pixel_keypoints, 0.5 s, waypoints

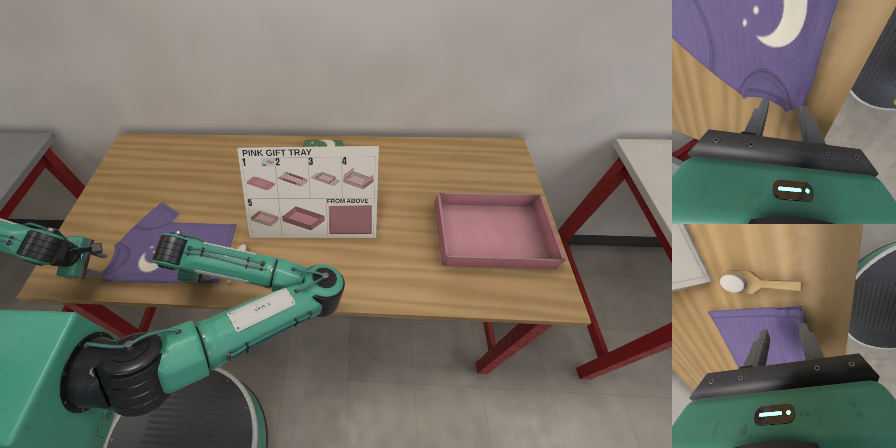R -382 131 1044, 6 31 95, -4 95 -31, 44. L -711 122 1059, 4 31 95, -3 95 -31, 44. Base. Camera 1777, -4 -58 -81

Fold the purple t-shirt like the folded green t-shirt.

R362490552379507542375534531 L251486555272530533279503544 B500500500
